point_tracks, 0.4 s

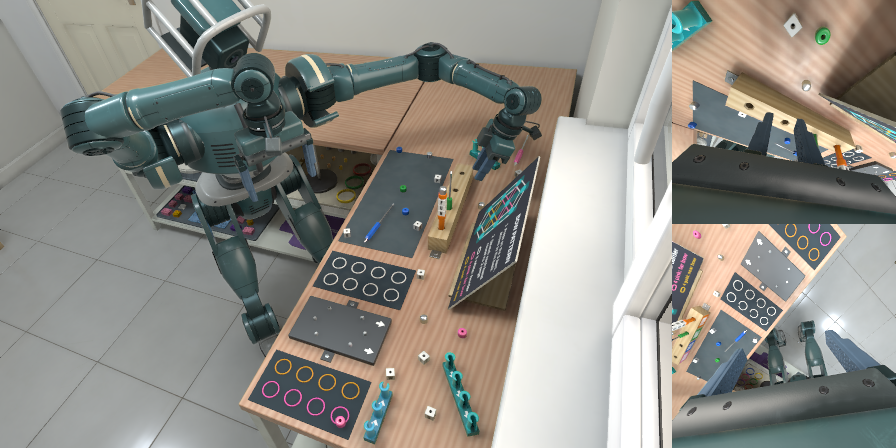R -101 -80 881, 13 71 69, -88 41 -25, 110. L 364 -135 1197, -26 67 69, -8 70 -71, 30. Base. Camera 1638, -13 -71 -69
0: (266.4, 125.5, 0.798)
1: (312.1, 167.1, 0.897)
2: (249.3, 193.9, 0.864)
10: (501.8, 131.7, 1.114)
11: (479.5, 176.0, 1.179)
12: (476.8, 163.8, 1.215)
base: (0.000, 0.000, 0.000)

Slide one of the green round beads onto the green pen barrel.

0: (266.3, 125.4, 0.798)
1: (312.0, 167.0, 0.897)
2: (249.2, 193.8, 0.864)
10: (503.0, 129.1, 1.105)
11: (488.4, 173.8, 1.179)
12: (494.3, 162.2, 1.208)
